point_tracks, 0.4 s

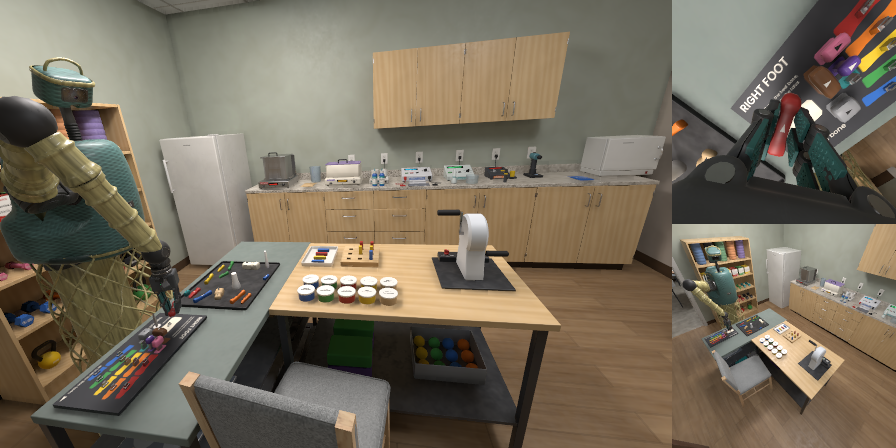R -620 315 1070, 6 94 33, -95 16 -26, 21. Base. Camera 712, -6 -94 -33
0: (163.5, 278.3, 1.030)
1: (177.8, 304.7, 1.075)
2: (165.8, 307.2, 1.064)
base: (0.000, 0.000, 0.000)

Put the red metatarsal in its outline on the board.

0: (144.8, 293.7, 0.938)
1: (159.0, 323.1, 0.977)
2: (150.0, 324.2, 0.975)
